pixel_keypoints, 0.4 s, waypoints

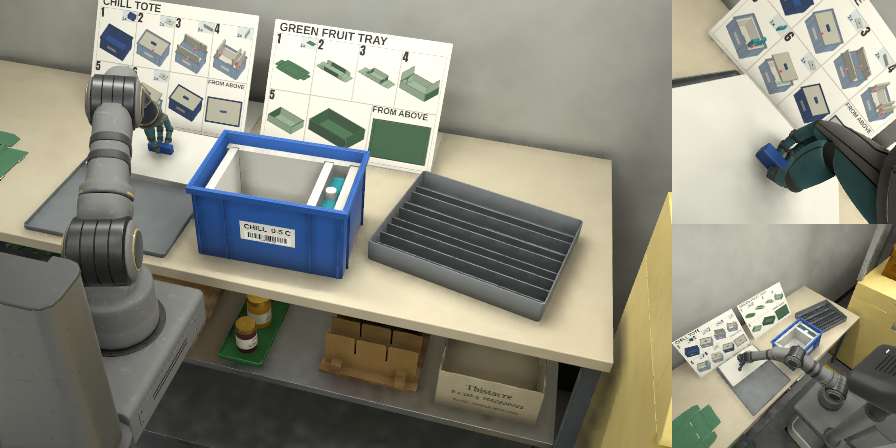R -409 -180 1760, -1 77 63, 26 -61 75, 11, tips 14 29 104, 20 52 103, 3 52 102. Base. Camera 1885, 2 -77 -63

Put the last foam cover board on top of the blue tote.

R313281478319354481323348477t500518493i498492497m501492496
